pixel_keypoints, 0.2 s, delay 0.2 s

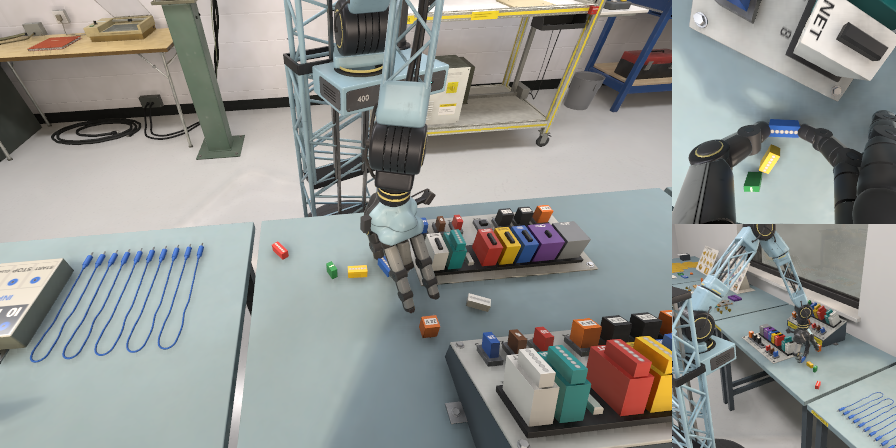R 110 81 724, 4 74 67, 47 58 -66, 35, tips 0 -30 175, 30 116 164, 0 28 177, -30 118 163. Camera 585, -3 -73 -68

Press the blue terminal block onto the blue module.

R572450430560512433571530443t500527489i500492506m500458480r500487508
